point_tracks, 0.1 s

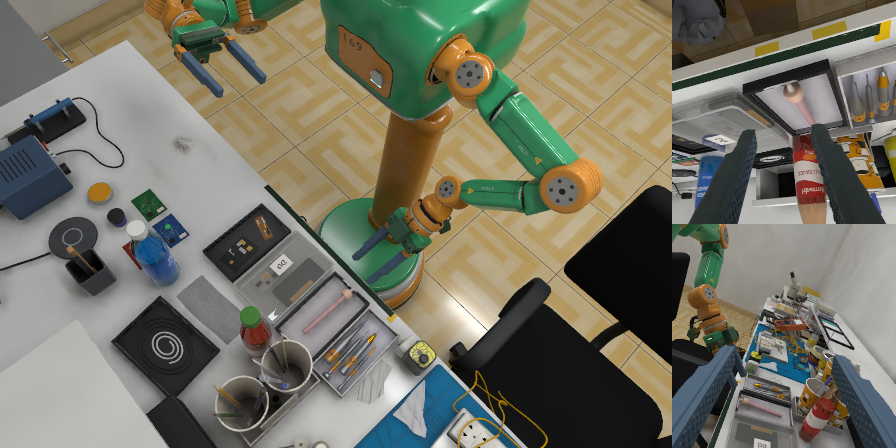R -164 -239 884, 65 71 -26, -69 41 -60, 80. L 58 84 1023, -66 61 44, 47 79 -40, 45. Camera 1030, 4 -46 -89
0: (196.3, 37.8, 0.915)
1: (260.6, 74.6, 0.914)
2: (213.4, 89.1, 0.854)
10: (408.9, 228.8, 0.970)
11: (373.0, 279.7, 1.010)
12: (356.8, 252.4, 1.036)

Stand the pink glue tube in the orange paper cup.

0: (196.7, 37.7, 0.915)
1: (260.9, 74.5, 0.914)
2: (213.8, 88.9, 0.854)
10: (409.3, 228.6, 0.970)
11: (373.4, 279.5, 1.010)
12: (357.2, 252.1, 1.036)
